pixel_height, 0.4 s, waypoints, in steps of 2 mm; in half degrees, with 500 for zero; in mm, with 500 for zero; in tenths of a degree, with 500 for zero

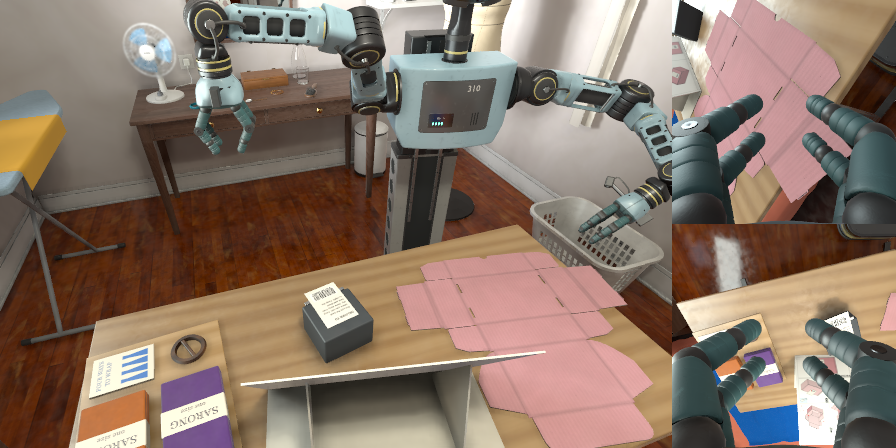R -218 336 730, 0 100 0, 100 0 9, 34, tips 19 -25 131, 19 25 131, -19 25 131, -19 -25 131. L 635 625 792, -75 65 -11, 46 64 61, 34, tips 19 25 131, 19 -25 131, -19 -25 131, -19 25 131. Base. Camera 1520, -1 60 80, 100 2 0

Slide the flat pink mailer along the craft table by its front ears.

R229142592500500500501t500499501i500501500m500501500r500499500 L587228446469533485501t500500500i500499500m500499500r500501500 B500500500
